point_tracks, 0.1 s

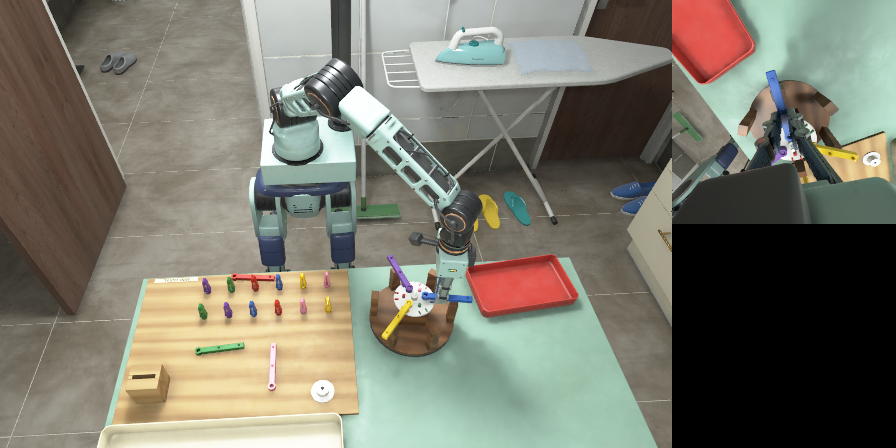R 254 167 1192, 2 68 73, -12 73 -67, 13. Base. Camera 1131, -2 -67 -74
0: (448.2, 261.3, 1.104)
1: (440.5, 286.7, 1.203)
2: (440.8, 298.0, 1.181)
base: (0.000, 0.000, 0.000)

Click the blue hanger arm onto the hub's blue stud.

0: (447.4, 264.3, 1.113)
1: (439.8, 291.6, 1.208)
2: (440.0, 298.4, 1.194)
